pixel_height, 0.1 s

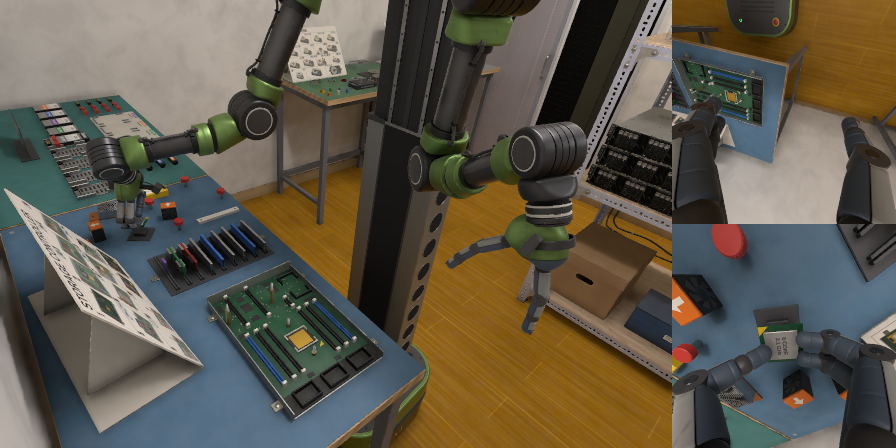R -487 653 906, -3 100 3, 5 3 -100, 23, tips 0 -21 129, 12 20 131, -12 20 131. L 285 448 487, -31 95 5, 66 25 -71, 126, tips 0 75 145, 12 -74 147, -12 -74 147. Base. Camera 702, 4 57 82, 100 -7 0

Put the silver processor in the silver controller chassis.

R138221076493511511485t500503499i500498499m500498499 L491290255500500500500 B500500500
